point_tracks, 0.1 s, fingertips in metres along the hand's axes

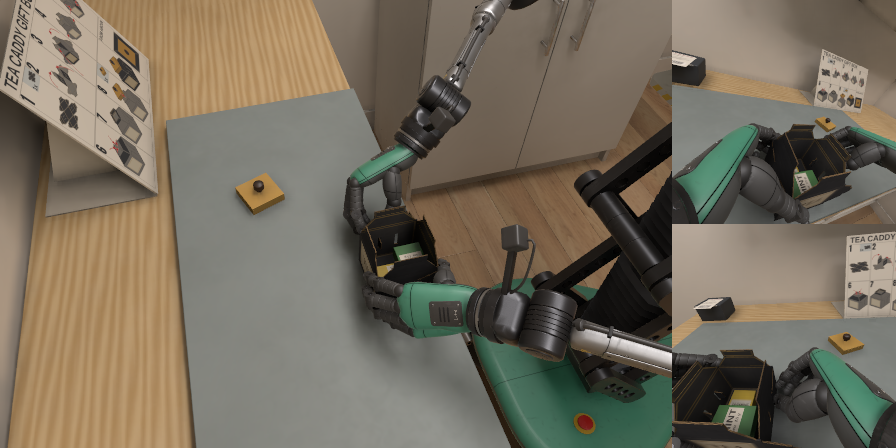R 58 13 870, 1 98 19, -100 1 1, 5, tips 15 38 124, 21 58 126, 4 57 125, -12 55 122, -28 57 109. L 97 70 804, -19 -26 95, 97 -20 14, 92, tips 15 9 124, 21 -99 125, 5 -97 126, -11 -98 122, -28 -93 108. Base. Camera 742, -2 -63 -77
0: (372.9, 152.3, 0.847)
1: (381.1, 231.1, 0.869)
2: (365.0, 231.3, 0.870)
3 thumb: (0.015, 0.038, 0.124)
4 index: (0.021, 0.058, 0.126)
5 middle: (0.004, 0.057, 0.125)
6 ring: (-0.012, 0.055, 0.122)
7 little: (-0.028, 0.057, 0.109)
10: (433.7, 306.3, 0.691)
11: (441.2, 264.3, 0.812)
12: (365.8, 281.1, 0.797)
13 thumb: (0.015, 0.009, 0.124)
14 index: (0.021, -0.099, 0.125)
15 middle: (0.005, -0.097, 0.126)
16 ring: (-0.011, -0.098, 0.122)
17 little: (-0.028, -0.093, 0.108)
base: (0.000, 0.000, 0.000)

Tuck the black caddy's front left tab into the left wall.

0: (372.7, 152.5, 0.847)
1: (384.8, 230.7, 0.870)
2: (367.9, 231.9, 0.869)
3 thumb: (0.015, 0.036, 0.125)
4 index: (0.021, 0.057, 0.125)
5 middle: (0.004, 0.058, 0.125)
6 ring: (-0.012, 0.058, 0.121)
7 little: (-0.028, 0.060, 0.109)
10: (433.3, 307.6, 0.694)
11: (436.6, 266.7, 0.814)
12: (371.4, 281.3, 0.802)
13 thumb: (0.013, -0.008, 0.127)
14 index: (0.019, -0.089, 0.126)
15 middle: (0.004, -0.089, 0.126)
16 ring: (-0.011, -0.096, 0.122)
